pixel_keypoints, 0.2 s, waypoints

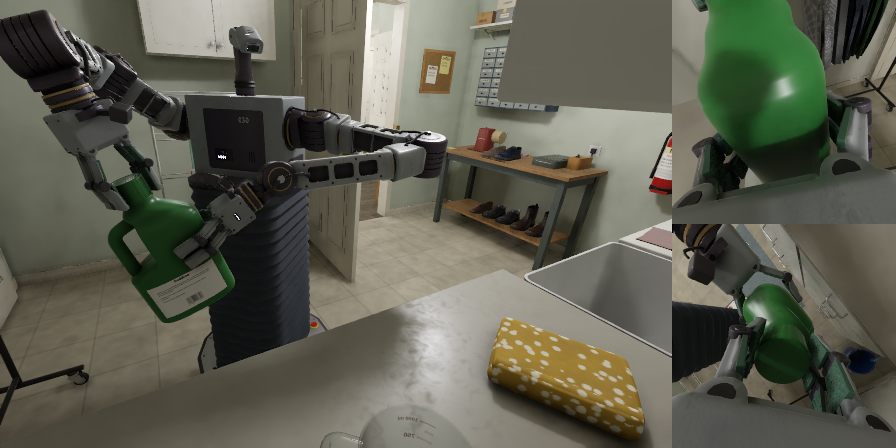R -359 -58 576, 23 81 54, -45 58 -68, 56. L -304 44 656, -77 61 -19, -48 -35 80, 91. Camera 1364, 3 -92 -39

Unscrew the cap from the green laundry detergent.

R272338519321429505287453512 L401481511346514494352544506
